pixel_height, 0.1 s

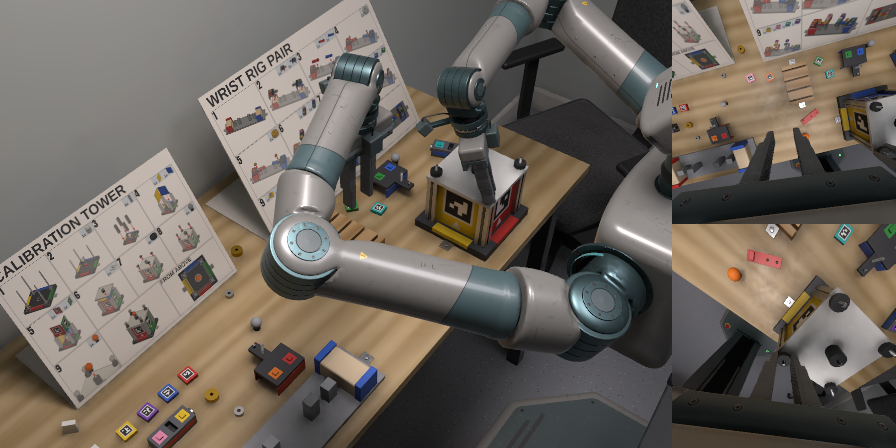R 276 1108 1168, 29 96 -4, 15 0 99, 23. L 15 1017 1072, 0 100 0, 71 0 71, 34. Base. Camera 1275, -2 71 70, 100 3 0

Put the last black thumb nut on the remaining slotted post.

R488191167499500500511 L357193258 B500500500
